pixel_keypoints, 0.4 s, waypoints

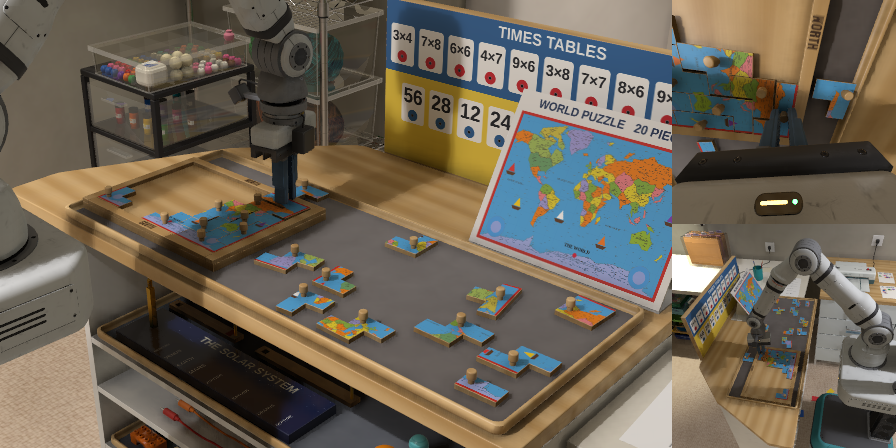R -78 -48 1520, 0 90 43, 51 -37 77, 10. Base. Camera 667, 0 -90 -44

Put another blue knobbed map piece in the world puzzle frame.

R448345499444459500454449498 B500500500
